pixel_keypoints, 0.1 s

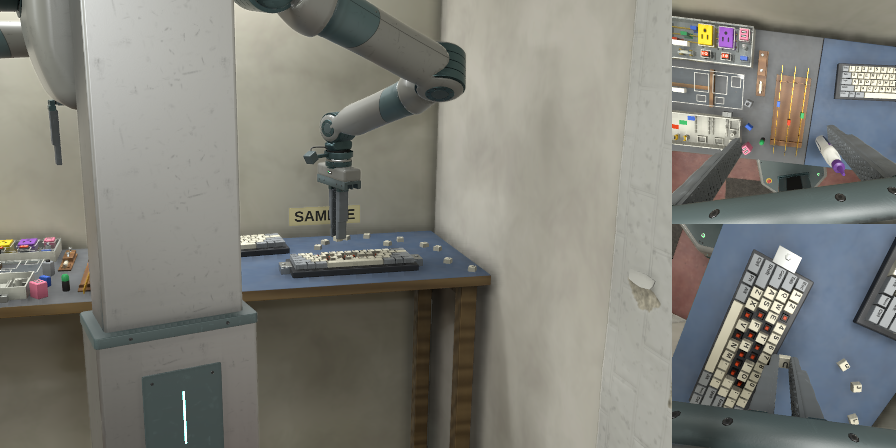R 6 22 1872, 0 97 24, -51 -21 83, 16. L -547 -150 1716, 0 97 23, 89 -11 44, 128. Base. Camera 1334, 0 -97 -24

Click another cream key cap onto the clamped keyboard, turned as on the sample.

R510443490514516495504514485 L252318500 B500500500
